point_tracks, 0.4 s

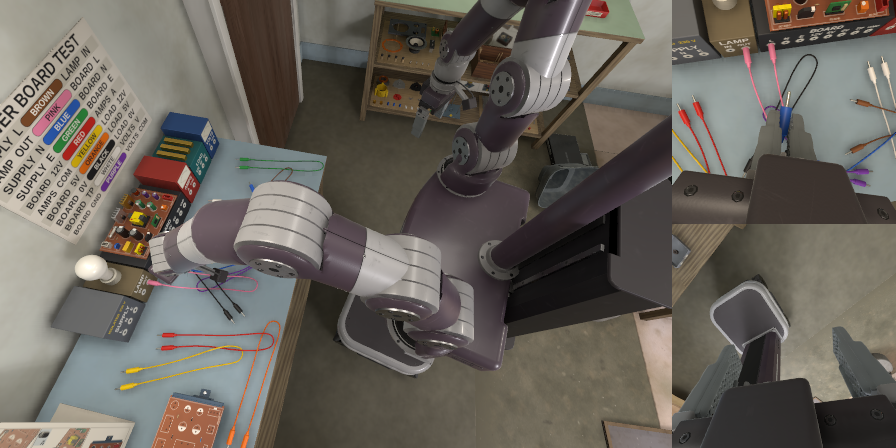R 260 -289 873, -3 44 90, 68 -65 34, 94. L -359 84 701, -43 16 89, 50 -77 38, 11. Base. Camera 872, 4 -44 -90
0: (441.0, 85.5, 0.765)
1: (414.6, 132.0, 0.854)
2: (438.0, 110.6, 0.892)
10: (175.5, 256.3, 0.594)
11: (182.0, 254.4, 0.707)
12: (172.6, 265.5, 0.695)
base: (0.000, 0.000, 0.000)

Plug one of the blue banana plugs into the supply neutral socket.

0: (440.9, 85.5, 0.765)
1: (414.6, 132.0, 0.854)
2: (438.0, 110.6, 0.892)
10: (154.7, 298.0, 0.595)
11: (157.5, 295.2, 0.701)
12: (152.5, 303.6, 0.692)
